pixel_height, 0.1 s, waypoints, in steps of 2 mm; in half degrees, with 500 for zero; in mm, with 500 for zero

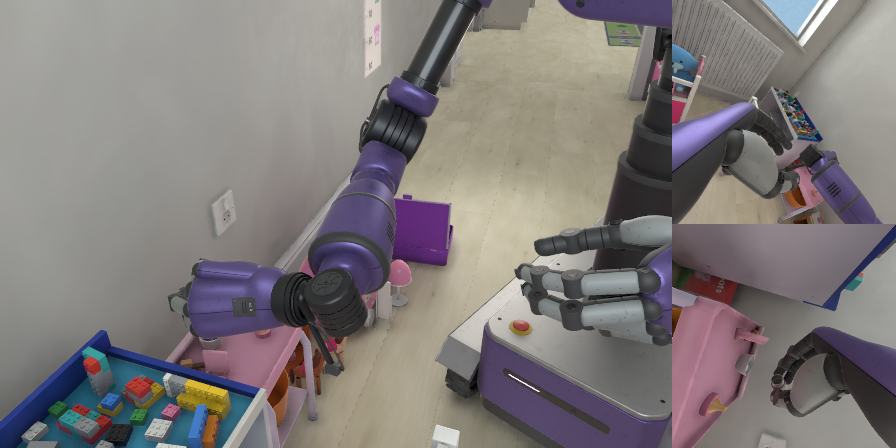R -270 667 858, -38 37 85, -92 -8 -38, 26, tips 26 55 217, 42 107 219, 11 107 219, -17 75 98, -39 74 89. L 277 447 624, -80 30 52, 51 -13 85, 53, tips 26 -42 218, 42 -121 220, 11 -122 219, -17 -71 116, -37 -69 104. Camera 1078, -2 51 86, 100 4 0

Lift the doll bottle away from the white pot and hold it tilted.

R216290210487497505486t501516496i498492498m500493498r500501499l501499500 L543263315500500500501t500500500i500500500m500500500r500500500l500500500
